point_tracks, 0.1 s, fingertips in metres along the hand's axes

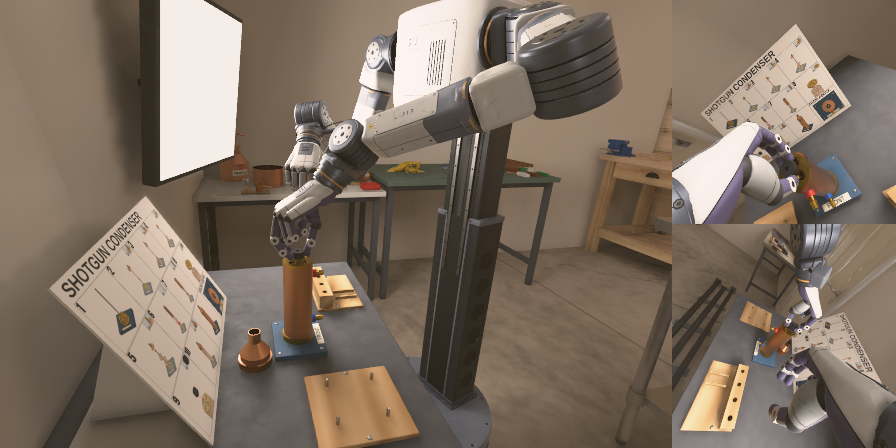R -63 -58 892, -3 95 30, -11 30 -95, 35, tips 15 21 124, 24 71 125, 7 72 125, -10 40 66, -22 39 60. L -75 50 691, -2 95 31, 97 -6 24, 17, tips 17 -27 124, 24 -59 125, 7 -59 125, -10 -41 58, -21 -40 52. Base. Camera 464, 3 -95 -31
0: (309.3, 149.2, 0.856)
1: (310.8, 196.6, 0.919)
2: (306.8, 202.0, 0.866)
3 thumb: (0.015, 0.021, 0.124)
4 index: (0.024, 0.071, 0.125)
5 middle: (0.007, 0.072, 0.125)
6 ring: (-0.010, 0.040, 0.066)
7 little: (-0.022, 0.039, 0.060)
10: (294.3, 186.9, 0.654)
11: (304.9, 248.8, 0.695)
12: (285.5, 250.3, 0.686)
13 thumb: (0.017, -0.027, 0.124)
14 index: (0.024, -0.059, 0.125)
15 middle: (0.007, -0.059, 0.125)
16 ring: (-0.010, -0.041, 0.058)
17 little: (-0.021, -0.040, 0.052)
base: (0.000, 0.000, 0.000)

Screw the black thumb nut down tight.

0: (309.5, 149.0, 0.856)
1: (310.9, 196.4, 0.919)
2: (307.0, 201.8, 0.867)
7 little: (-0.021, 0.039, 0.060)
10: (294.7, 186.9, 0.654)
11: (301.4, 249.7, 0.690)
12: (289.9, 249.0, 0.693)
13 thumb: (0.015, -0.044, 0.119)
14 index: (0.022, -0.051, 0.122)
15 middle: (0.006, -0.050, 0.121)
16 ring: (-0.010, -0.041, 0.057)
